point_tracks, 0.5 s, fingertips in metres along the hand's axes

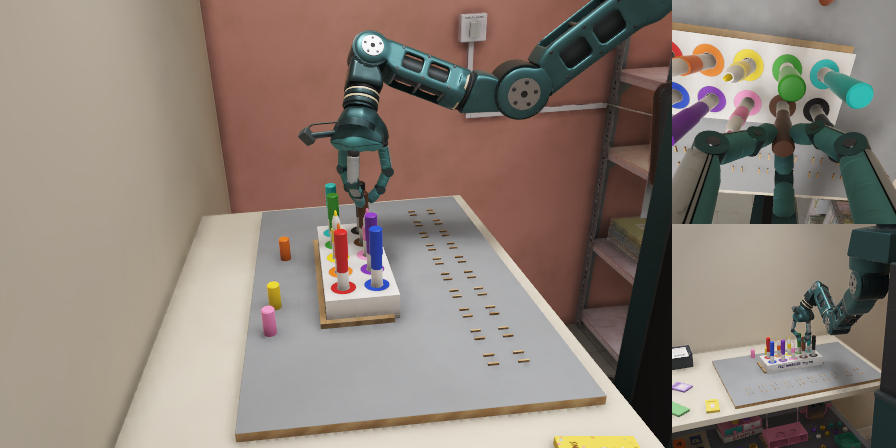R 47 -50 952, 6 90 43, 32 -42 85, 14, tips 0 -16 152, 13 7 152, -13 7 152. Camera 498, -6 -91 -41
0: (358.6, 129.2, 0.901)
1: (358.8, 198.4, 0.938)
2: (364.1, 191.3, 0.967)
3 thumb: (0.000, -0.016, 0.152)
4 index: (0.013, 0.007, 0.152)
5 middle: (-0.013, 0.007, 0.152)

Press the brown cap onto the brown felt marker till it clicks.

0: (359.7, 138.5, 0.907)
1: (360.1, 206.8, 0.945)
2: (365.2, 199.6, 0.973)
3 thumb: (0.000, 0.007, 0.137)
4 index: (-0.016, -0.010, 0.129)
5 middle: (0.017, -0.010, 0.129)
